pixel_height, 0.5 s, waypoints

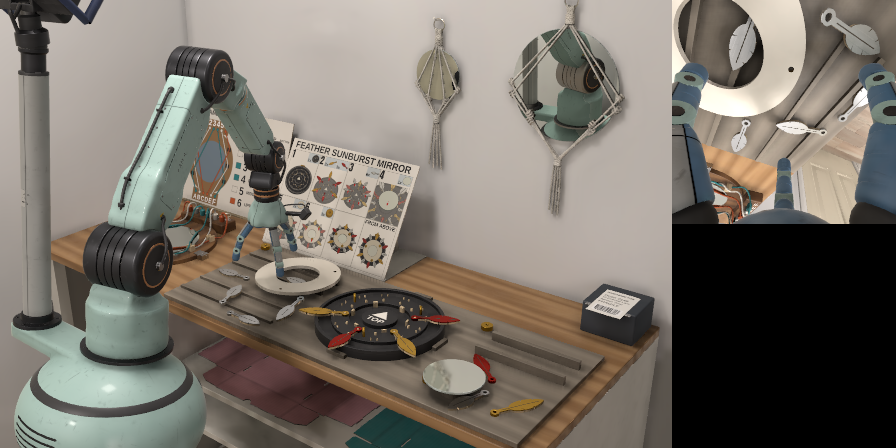R -170 840 1837, 0 100 -1, -64 0 -77, 142, tips 0 -83 146, 71 41 146, -71 41 146. Base. Camera 950, -1 38 92, 100 2 0

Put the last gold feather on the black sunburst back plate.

R286264109500520500472t500518501i483490501m517490501 B500500500
